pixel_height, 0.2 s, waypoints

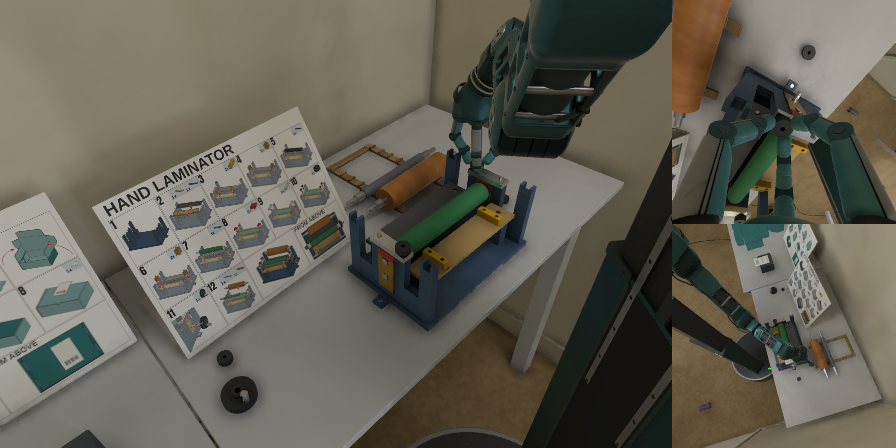R 246 538 783, 10 99 -11, 68 -15 -72, 21, tips 0 -21 152, 16 9 152, -16 9 152. Base. Camera 695, -5 66 75, 100 7 0

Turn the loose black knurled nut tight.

R477159157500559500485t500509496i492493496m506493496 B500500500
